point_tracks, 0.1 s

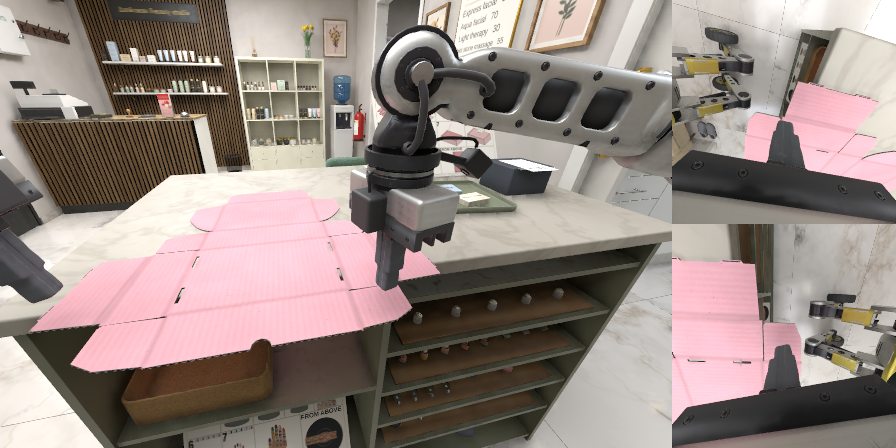R 61 64 307, 0 89 45, 46 40 -79, 0. L -301 64 260, 26 83 50, -22 -45 86, 0. Base. Head -12 27. Camera 1121, 0 -89 -45
0: (397.4, 179.2, 0.252)
1: (381.1, 271.4, 0.315)
2: (391.4, 280.9, 0.299)
10: (-89.7, 177.9, 0.200)
11: (46.2, 279.6, 0.268)
12: (30.9, 292.6, 0.251)
base: (0.000, 0.000, 0.000)
head: (-0.202, 0.468)

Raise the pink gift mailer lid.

0: (355.5, 184.0, 0.237)
1: (345.2, 280.8, 0.298)
2: (358.0, 289.6, 0.284)
10: (-93.6, 167.5, 0.215)
11: (57.7, 255.2, 0.287)
12: (44.8, 266.1, 0.270)
